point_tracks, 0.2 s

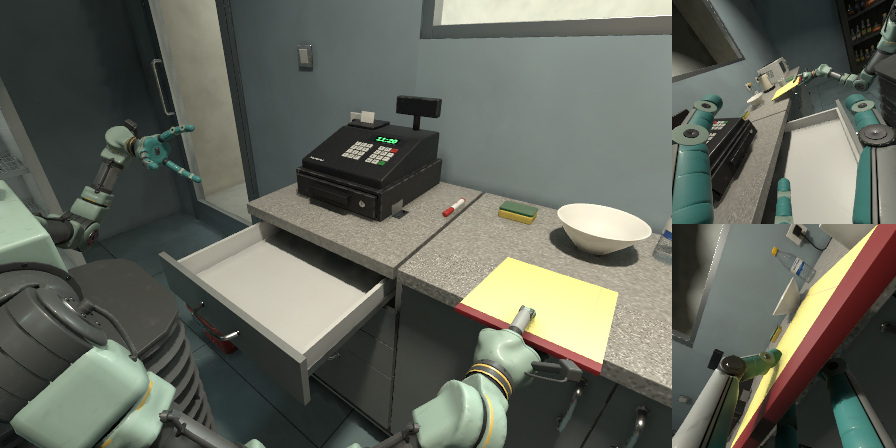R 328 165 589, 68 -36 64, 2 88 48, 3, tips 0 -11 146, 7 7 144, -3 8 146. L -409 -173 907, 88 26 -39, -46 39 -79, 142, tips 0 82 147, 71 -41 147, -71 -41 147. Camera 1372, -3 -88 -48
0: (499.9, 362.6, 0.513)
1: (527.8, 314.2, 0.584)
2: (524.5, 324.2, 0.595)
3: (0.000, -0.011, 0.146)
4: (0.007, 0.007, 0.144)
5: (-0.003, 0.008, 0.146)
10: (149.1, 149.2, 0.953)
11: (152.7, 165.3, 0.842)
12: (203.4, 150.4, 0.971)
13: (0.000, 0.082, 0.147)
14: (0.071, -0.041, 0.147)
15: (-0.071, -0.041, 0.147)

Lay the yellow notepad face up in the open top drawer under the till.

0: (493.6, 357.5, 0.506)
1: (525.2, 300.3, 0.567)
2: (517.0, 326.3, 0.596)
3: (0.000, 0.021, 0.123)
4: (-0.024, -0.014, 0.113)
5: (0.029, -0.017, 0.109)
10: (148.9, 149.2, 0.953)
11: (152.5, 165.4, 0.843)
12: (203.2, 150.4, 0.971)
